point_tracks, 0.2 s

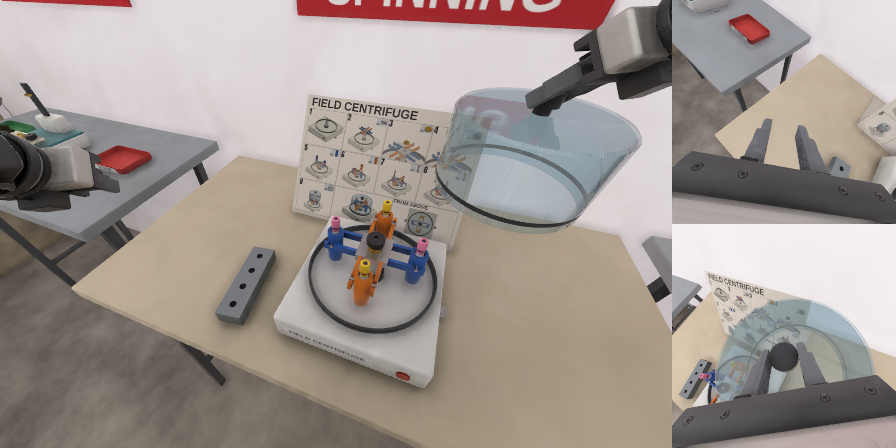R 291 -174 364, -20 5 98, 96 -19 21, 35. L -383 -58 428, -16 4 99, 97 -16 17, 34. Base. Head -1 44. Camera 490, 0 -72 -69
0: (677.5, 27.9, 0.247)
1: (532.9, 96.7, 0.359)
2: (565.2, 93.1, 0.370)
10: (20.3, 168.6, 0.310)
11: (113.8, 184.3, 0.433)
12: (76.1, 188.9, 0.424)
base: (0.000, 0.000, 0.000)
head: (-0.024, 0.760)

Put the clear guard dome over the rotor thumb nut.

0: (632.9, 26.7, 0.244)
1: (500.3, 97.6, 0.353)
2: (525.2, 93.3, 0.365)
10: (19.8, 168.9, 0.310)
11: (113.6, 184.5, 0.432)
12: (75.8, 189.1, 0.424)
head: (-0.022, 0.758)
